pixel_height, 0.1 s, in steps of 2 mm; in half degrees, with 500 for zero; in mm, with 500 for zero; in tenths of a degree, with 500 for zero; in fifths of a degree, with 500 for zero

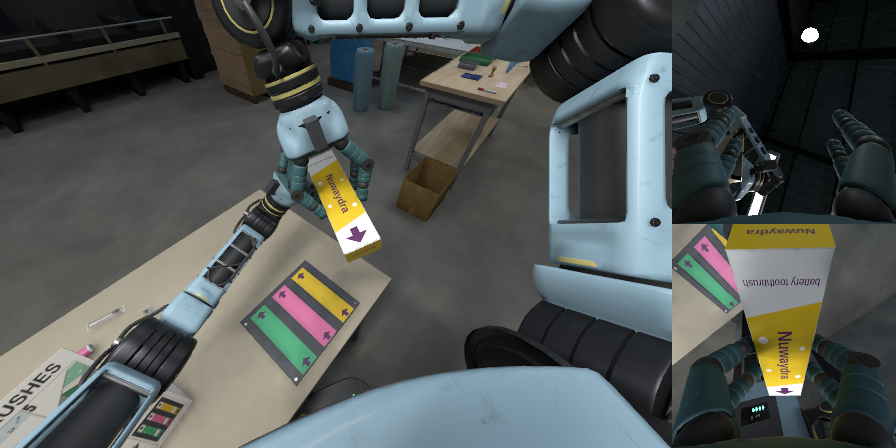R 3 233 247, 32 93 -17, 92 -26 30, 46, tips 19 -31 131, 19 31 131, -19 31 131, -19 -31 131. L -41 260 403, 64 -72 25, -53 -17 83, 101, tips 19 59 131, 19 -58 131, -19 -56 132, -19 59 131. Base. Head -20 50. Camera 1565, 0 77 64, 100 0 0

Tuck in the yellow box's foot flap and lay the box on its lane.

R337195666499500500485t500509498i501486497m501487498r500514497 L311150657514484505501t500500500i500500500m500497499r500500500 B500500500 E501500
